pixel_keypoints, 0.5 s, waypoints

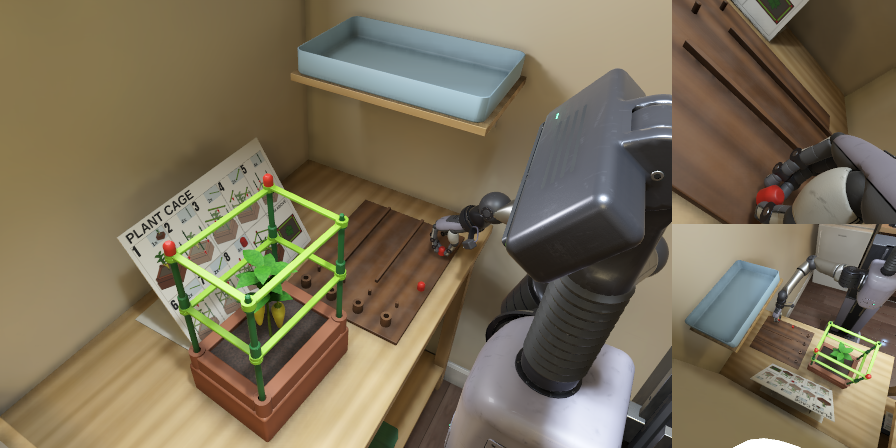R 261 62 1249, -1 76 65, -73 -45 51, 11, tips 13 26 104, 20 49 106, 5 51 105, -8 34 49. Base. Camera 1657, 1 -76 -65

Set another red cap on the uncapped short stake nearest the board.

R603450406599517414592511410t501509497i499495498m500495498r500501498
